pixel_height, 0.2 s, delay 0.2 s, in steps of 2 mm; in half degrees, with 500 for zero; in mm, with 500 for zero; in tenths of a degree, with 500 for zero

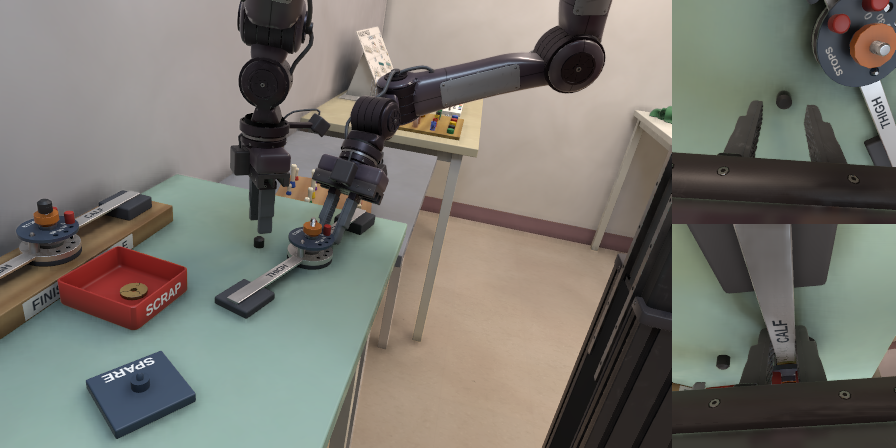R 28 363 721, -28 81 -51, 87 0 -49, 18. L -80 336 696, 0 100 0, 40 -1 -92, 37. Base. Camera 1224, 5 43 90, 99 -11 0

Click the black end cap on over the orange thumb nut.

R328233430501500499482 L259220442500500500500 B500500500
